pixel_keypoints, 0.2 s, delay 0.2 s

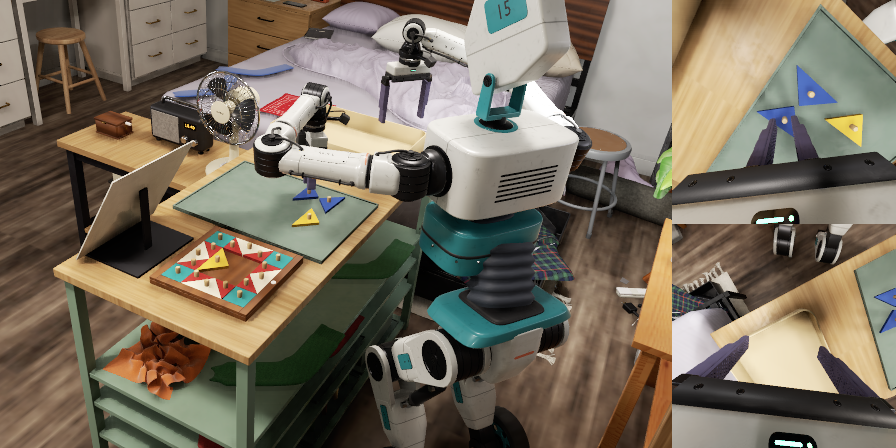R 200 -330 1951, -8 85 52, -89 18 -43, 128. L -75 -119 1815, -8 85 53, 30 52 -80, 27. Base. Camera 1687, 8 -85 -52

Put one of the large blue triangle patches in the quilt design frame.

R570281500 L476388504475450504471438504 B500500500
